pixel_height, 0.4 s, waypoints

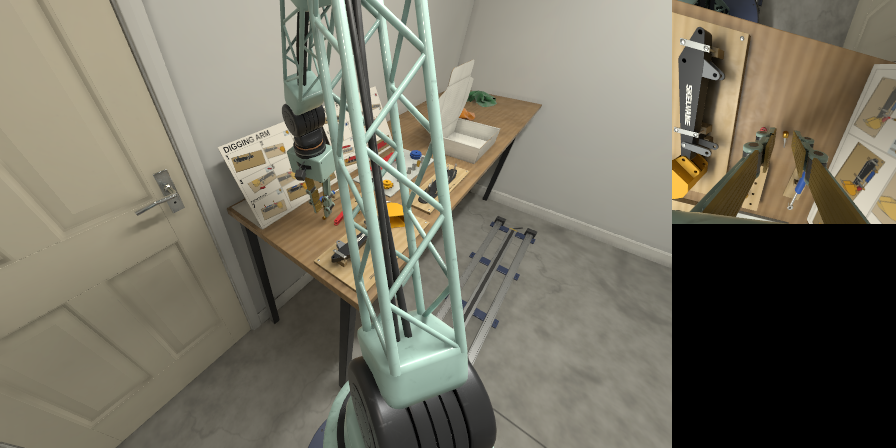R -47 594 744, 10 99 12, -83 2 56, 32. Base. Head -49 42. Camera 659, 0 67 74, 100 0 0

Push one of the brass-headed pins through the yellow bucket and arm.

R321208059500499502500 B500500500
